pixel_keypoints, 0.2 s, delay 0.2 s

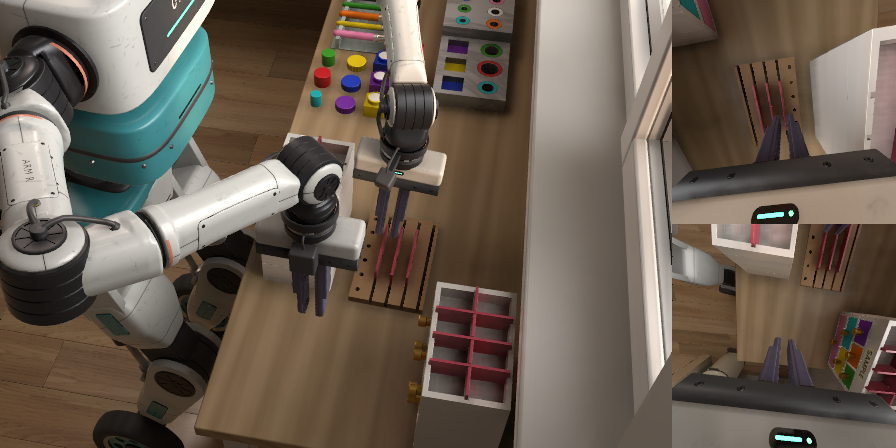R -32 107 1134, -1 65 76, 97 17 -14, 13. L 83 3 1339, -7 63 77, -97 -22 9, 13. Base. Camera 1090, 0 -65 -76

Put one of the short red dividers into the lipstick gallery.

R474533500464612500487618500 L559431505 B500500500
